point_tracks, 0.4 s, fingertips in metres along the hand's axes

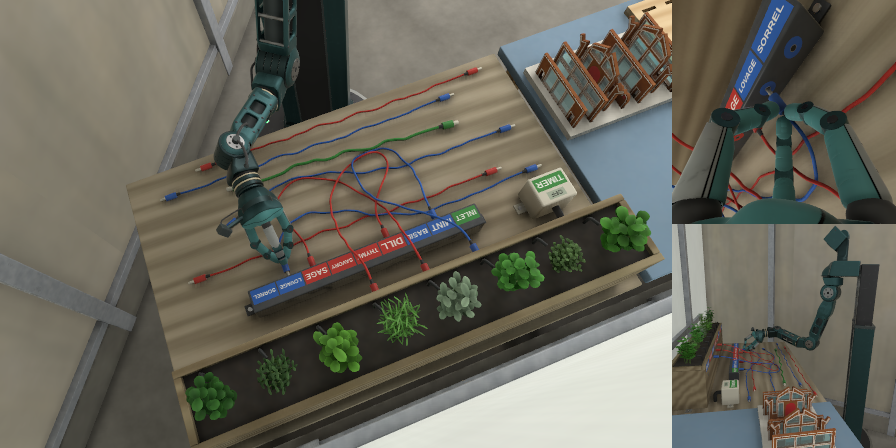R -118 67 1068, 35 85 40, -27 -31 91, 7, tips 0 -15 152, 8 5 152, -9 5 152. Base. Camera 1057, -4 -36 -93
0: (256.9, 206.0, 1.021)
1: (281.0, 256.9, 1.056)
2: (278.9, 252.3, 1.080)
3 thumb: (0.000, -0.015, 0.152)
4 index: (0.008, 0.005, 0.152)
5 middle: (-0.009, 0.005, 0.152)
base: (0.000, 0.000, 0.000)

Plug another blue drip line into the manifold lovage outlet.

0: (258.3, 210.4, 1.016)
1: (282.1, 260.8, 1.054)
2: (280.5, 257.2, 1.073)
4 index: (-0.003, -0.002, 0.145)
5 middle: (0.004, -0.001, 0.145)
